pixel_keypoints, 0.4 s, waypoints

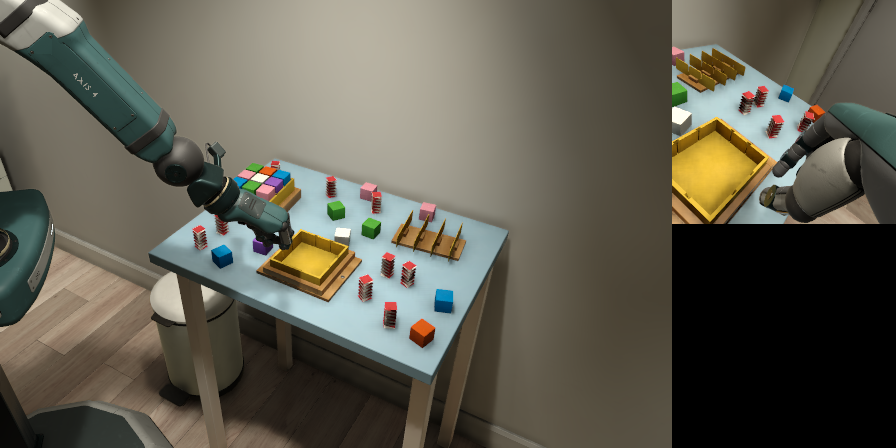R -110 33 1013, 9 57 82, 95 20 -24, 5, tips 15 32 125, 16 61 125, 6 43 75. Base. Camera 743, 2 -81 -59

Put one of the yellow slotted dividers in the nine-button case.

R507446562507492564521498562t500500500i501500500m500500500
